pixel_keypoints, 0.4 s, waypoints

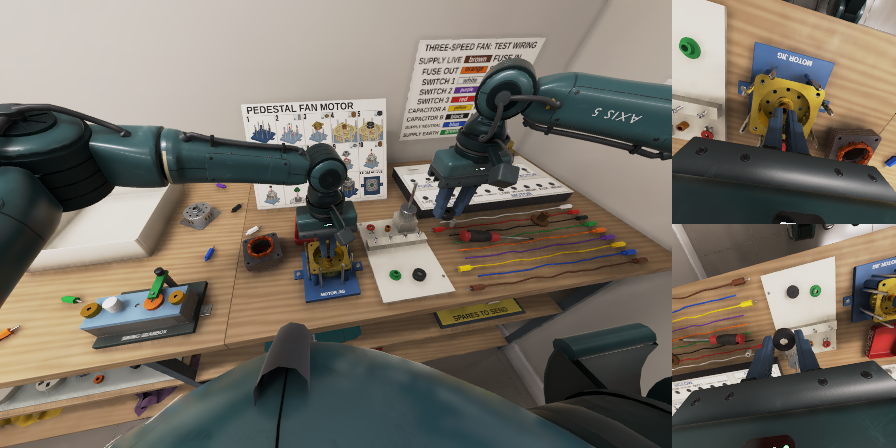R 220 -28 439, 0 70 71, -99 12 -12, 29. L -18 60 500, 1 71 70, -99 13 -12, 6. Base. Head -10 45. Camera 473, 0 -71 -71

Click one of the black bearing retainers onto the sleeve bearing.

R637393500615476496606479504 L489479503483541502498538503 B500500500 E500500
